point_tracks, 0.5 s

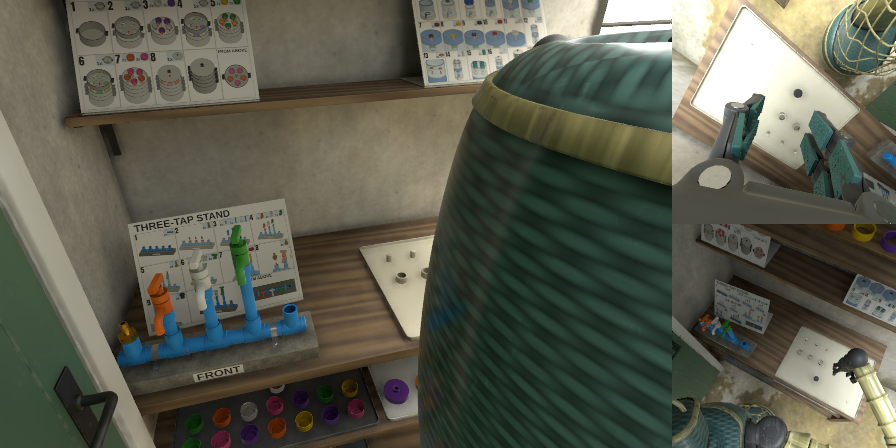R 466 -153 905, 4 87 48, -82 30 -48, 56. Base. Camera 722, -4 -87 -48
0: (538.3, 109.2, 0.847)
1: (535.8, 156.4, 0.923)
2: (517.9, 163.3, 0.886)
base: (0.000, 0.000, 0.000)

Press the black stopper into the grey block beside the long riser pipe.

0: (520.4, 152.2, 0.890)
1: (520.6, 194.4, 0.964)
2: (500.9, 201.7, 0.931)
